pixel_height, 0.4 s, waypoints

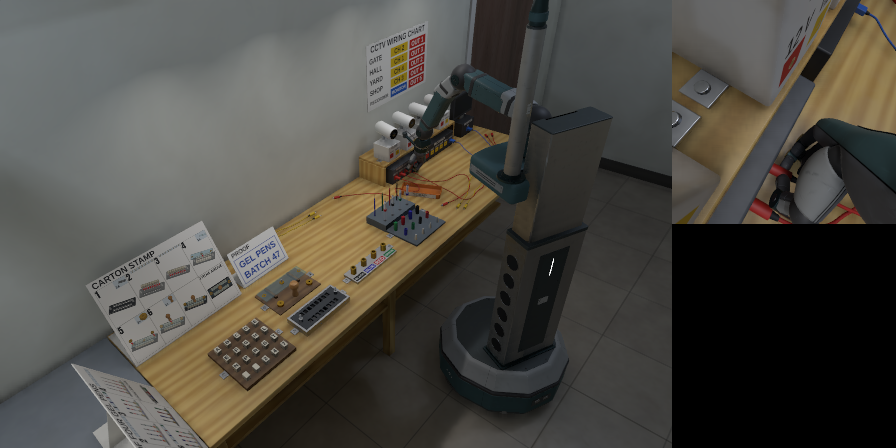R 271 1216 2034, -57 79 -24, 58 59 56, 0, tips 16 36 106, 19 56 108, 7 45 63. Base. Camera 1243, -4 59 81, 100 6 0

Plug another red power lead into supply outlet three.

R406171027501500500500t505515492i504484488m500500500 B500500500
